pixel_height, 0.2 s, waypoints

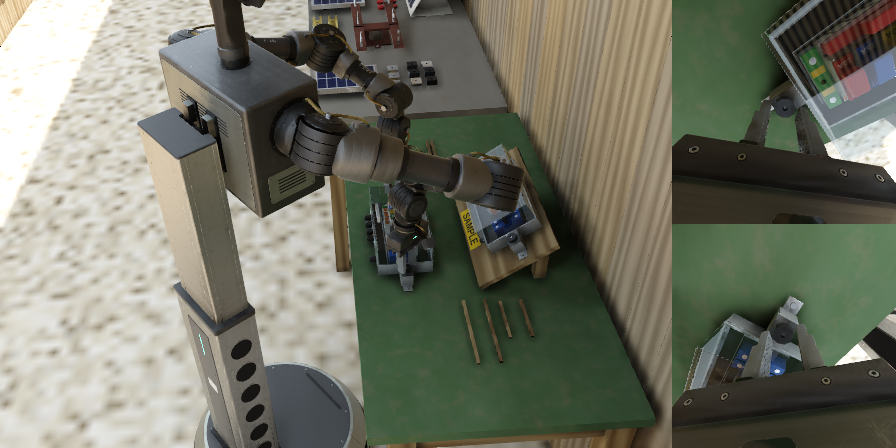R 115 1263 1322, 1 100 0, -69 1 -72, 31. L 100 1264 1653, 0 100 0, -71 0 -71, 32. Base. Camera 1329, -3 65 76, 100 5 0

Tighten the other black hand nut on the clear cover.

R406264067500441500500 L392185066500440500500 B500500500
